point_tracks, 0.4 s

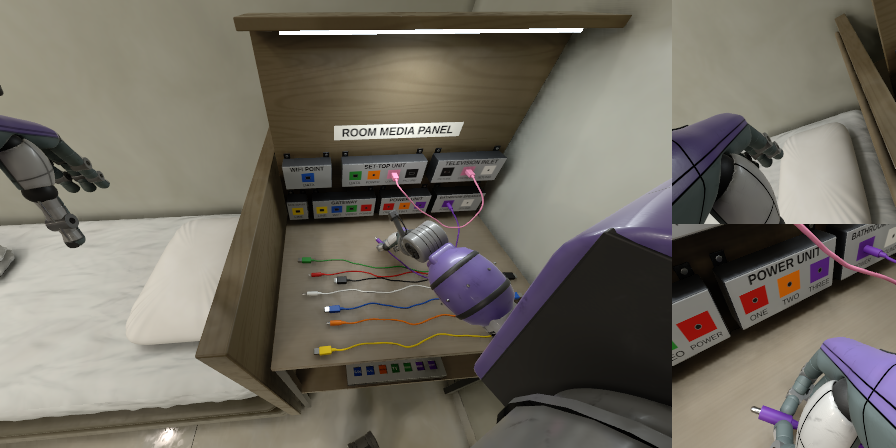R 139 67 689, -57 39 73, 66 -31 68, 0, tips 18 35 106, 19 55 108, 6 45 62, -11 44 55. L -321 -23 286, 0 70 72, 45 64 -62, 96, tips 15 12 123, 21 -106 124, 4 -106 125, -13 -107 122. Base. Head -27 46. Camera 1376, 0 -70 -72
0: (412.3, 230.8, 0.602)
1: (378.5, 246.1, 0.682)
2: (382.0, 243.6, 0.696)
3: (0.018, 0.035, 0.106)
4: (0.019, 0.055, 0.108)
5: (0.006, 0.045, 0.062)
6: (-0.011, 0.044, 0.055)
10: (-24.2, 103.4, 0.200)
11: (71.3, 235.4, 0.250)
12: (94.1, 181.0, 0.322)
13: (0.015, 0.012, 0.123)
14: (0.021, -0.106, 0.124)
15: (0.004, -0.106, 0.125)
16: (-0.013, -0.107, 0.122)
base: (0.000, 0.000, 0.000)
head: (-0.467, 0.799)

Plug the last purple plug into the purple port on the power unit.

0: (433.6, 238.4, 0.574)
1: (393.1, 249.7, 0.652)
2: (396.8, 249.0, 0.665)
3: (0.018, 0.046, 0.100)
4: (0.021, 0.044, 0.101)
6: (-0.011, 0.044, 0.056)
10: (-24.7, 103.2, 0.200)
11: (70.9, 235.4, 0.250)
12: (93.8, 181.0, 0.322)
